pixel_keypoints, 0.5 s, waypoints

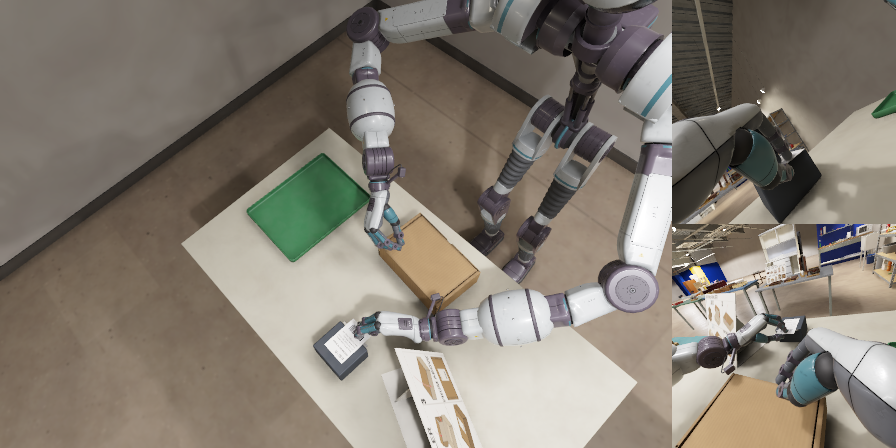R 185 57 1497, 61 72 34, -70 69 -20, 0, tips 21 50 153, 30 67 154, 6 64 154. L 81 311 1451, -68 37 64, 73 31 60, 8, tips 21 -42 153, 30 -69 155, 6 -71 155. Base. Camera 2291, -10 -47 -88

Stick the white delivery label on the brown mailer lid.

R537484500562523500558530500t500505499i500497499m500500500 L557641492529657491524655495t500494499i500501499m500503499 B500500500
